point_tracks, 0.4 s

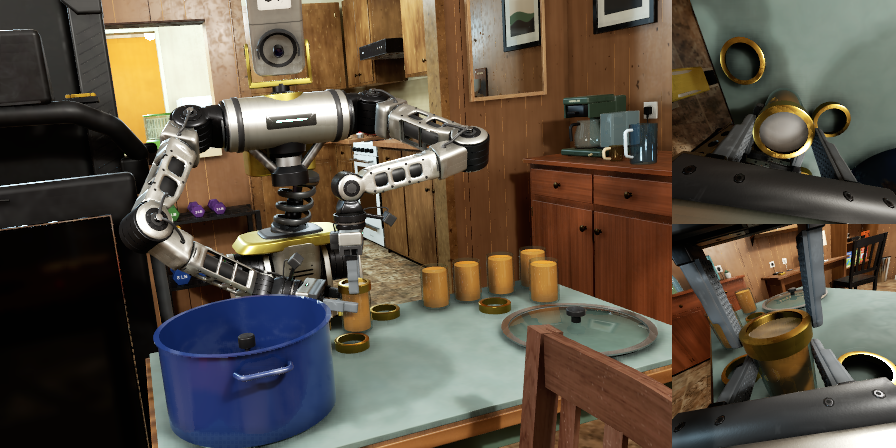R 40 168 1346, 98 11 -14, -16 20 -97, 65. L 40 126 1338, 7 98 19, -7 19 -98, 70. Base. Camera 492, -9 -98 -18
0: (299.4, 293.6, 1.363)
1: (356.0, 294.4, 1.387)
2: (350.9, 306.9, 1.306)
10: (349.7, 226.8, 1.316)
11: (352.7, 287.6, 1.294)
12: (354.4, 275.7, 1.382)
base: (0.000, 0.000, 0.000)

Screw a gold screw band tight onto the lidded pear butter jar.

0: (299.4, 293.5, 1.364)
1: (355.8, 294.8, 1.385)
2: (351.0, 306.6, 1.308)
10: (349.4, 227.7, 1.316)
11: (351.2, 287.4, 1.303)
12: (356.3, 277.4, 1.374)
